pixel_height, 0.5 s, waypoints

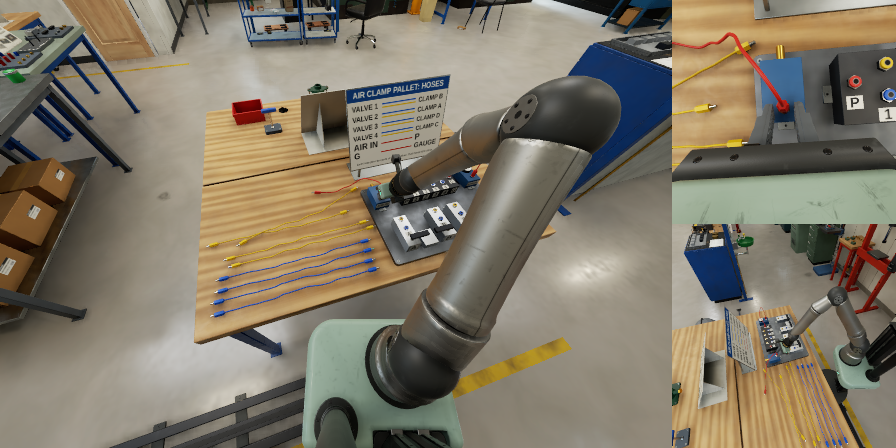R 181 628 574, -15 85 50, 96 0 29, 24. Base. Head 0 55. Camera 713, 0 82 57, 100 0 0

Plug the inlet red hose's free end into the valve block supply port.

R384190126485509497500 B500500500
